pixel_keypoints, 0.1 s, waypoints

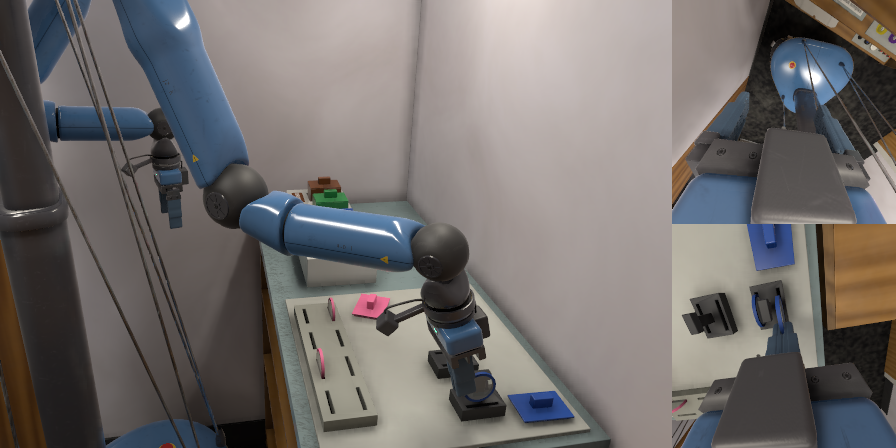R 184 231 848, 23 87 43, 19 39 -90, 3. L -400 -21 1423, -2 92 40, 44 36 -82, 94. Base. Camera 617, 2 -92 -40

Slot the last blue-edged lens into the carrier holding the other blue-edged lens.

R612636500622729498628741502 L331415499340498500331473500 B500500500
